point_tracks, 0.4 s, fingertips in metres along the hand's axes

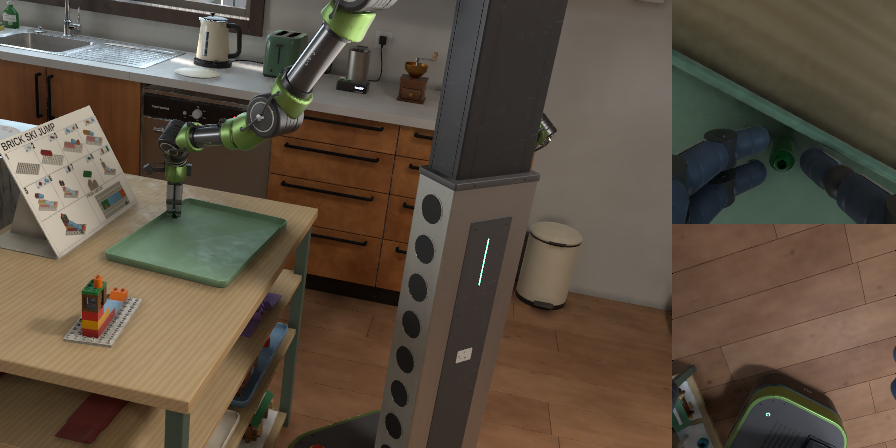R 523 -101 2305, -9 90 44, 92 25 -32, 126, tips 0 -75 146, 12 74 147, -12 74 147. L -449 -42 2046, -12 92 38, -14 -39 91, 19, tips 0 19 145, 12 -18 147, -12 -18 146. Base. Camera 814, 12 -92 -38
0: (509.1, 155.1, 2.252)
1: (479.0, 185.6, 2.328)
2: (525.0, 196.4, 2.282)
3 thumb: (0.000, -0.075, 0.146)
4 index: (0.012, 0.074, 0.147)
5 middle: (-0.012, 0.074, 0.147)
10: (175.1, 167.0, 2.001)
11: (174.1, 205.3, 2.064)
12: (173.2, 210.5, 2.029)
13 thumb: (0.000, 0.019, 0.145)
14 index: (0.012, -0.018, 0.147)
15 middle: (-0.012, -0.018, 0.146)
base: (0.000, 0.000, 0.000)

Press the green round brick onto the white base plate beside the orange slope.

10: (175.3, 167.3, 2.001)
11: (174.1, 206.4, 2.058)
12: (173.6, 209.9, 2.034)
13 thumb: (0.000, 0.012, 0.145)
14 index: (0.012, -0.009, 0.147)
15 middle: (-0.012, -0.011, 0.146)
